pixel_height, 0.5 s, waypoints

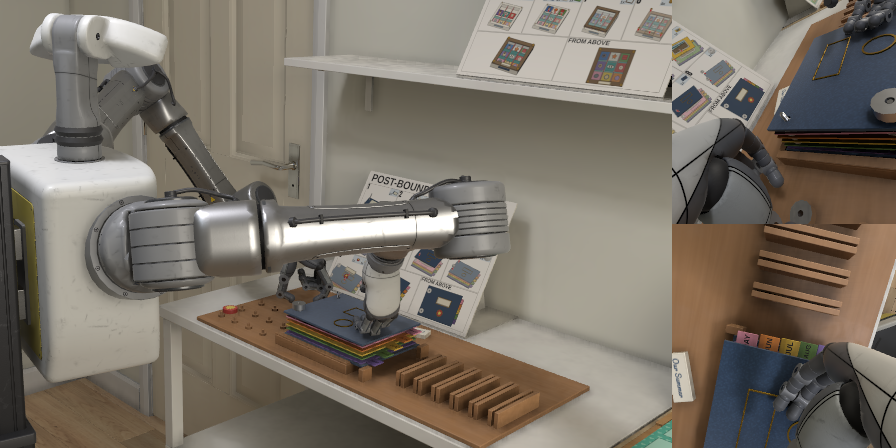R 78 576 1595, -31 44 84, 15 90 -41, 39, tips 14 23 134, 25 78 136, 6 78 135, -11 79 131. L -48 645 1784, 0 100 0, -100 0 2, 22, tips 15 -24 122, 17 -77 124, 7 -47 80, -11 -43 71. Base. Camera 697, 1 26 97, 100 -3 0

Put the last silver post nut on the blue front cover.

R367306113501500500511t500500500i500500500m499524501r500500500 L303317015500500500499t500500500i500500500m501500500r500499499 B500500500
